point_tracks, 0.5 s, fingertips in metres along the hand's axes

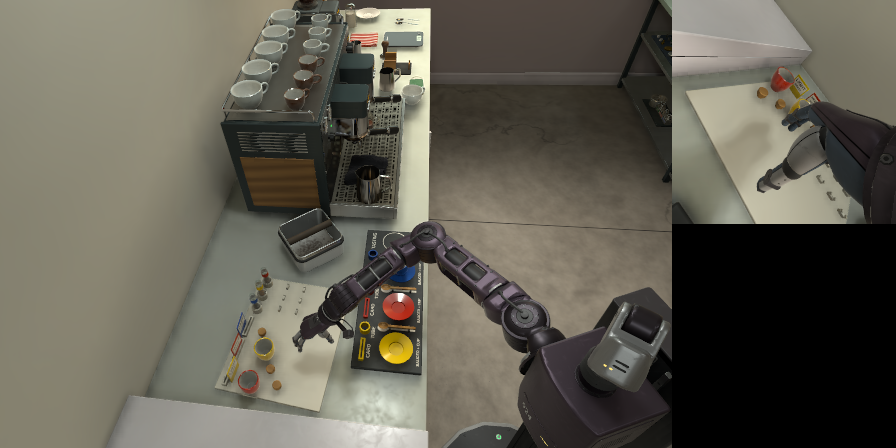R -58 334 1272, 8 67 74, -98 18 -6, 77, tips 12 -5 105, 20 84 105, 5 84 105, -8 34 56, -18 32 50. Base. Camera 1208, -8 -67 -74
0: (309.2, 320.6, 1.184)
1: (331.4, 339.3, 1.275)
2: (297.3, 346.2, 1.269)
3 thumb: (0.012, -0.005, 0.105)
4 index: (0.020, 0.084, 0.105)
5 middle: (0.005, 0.084, 0.105)
6 ring: (-0.008, 0.034, 0.056)
7 little: (-0.018, 0.032, 0.050)
base: (0.000, 0.000, 0.000)

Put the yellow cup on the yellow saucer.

0: (260.7, 320.1, 1.183)
1: (286.3, 342.6, 1.266)
2: (252.3, 341.4, 1.277)
3 thumb: (0.012, -0.005, 0.104)
4 index: (0.020, 0.083, 0.105)
5 middle: (0.005, 0.085, 0.105)
6 ring: (-0.009, 0.034, 0.056)
